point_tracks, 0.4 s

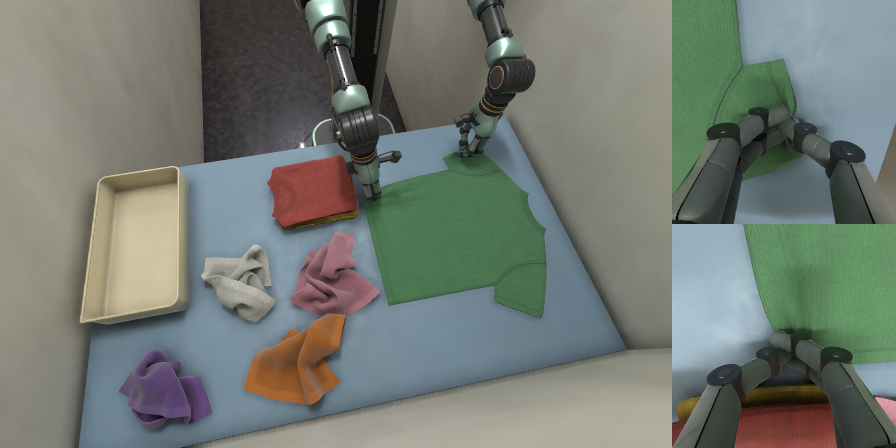R 94 -89 845, 21 45 87, 19 86 -48, 0, tips 0 0 143, 12 -4 144, -12 9 146. L 362 -209 897, -8 48 87, -18 -87 46, 0, tips 0 6 146, 12 -4 147, -12 -5 147. Base. Camera 760, 0 -40 -92
0: (364.7, 162.0, 0.741)
1: (369.4, 186.6, 0.850)
2: (371.2, 192.7, 0.840)
3: (0.000, 0.000, 0.143)
4: (0.012, -0.004, 0.144)
5: (-0.012, 0.009, 0.146)
10: (483.7, 116.2, 0.792)
11: (461.5, 146.4, 0.901)
12: (464.1, 151.8, 0.892)
13: (0.000, 0.006, 0.146)
14: (0.012, -0.004, 0.147)
15: (-0.012, -0.005, 0.147)
base: (0.000, 0.000, 0.000)

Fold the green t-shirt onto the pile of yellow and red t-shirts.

0: (364.6, 154.8, 0.724)
1: (369.4, 180.8, 0.834)
2: (371.3, 186.9, 0.824)
3: (0.000, 0.009, 0.138)
4: (0.012, -0.011, 0.141)
5: (-0.012, -0.001, 0.142)
10: (486.0, 108.5, 0.777)
11: (463.0, 140.2, 0.886)
12: (465.7, 145.6, 0.877)
13: (0.000, -0.023, 0.126)
14: (0.012, 0.019, 0.133)
15: (-0.012, 0.019, 0.134)
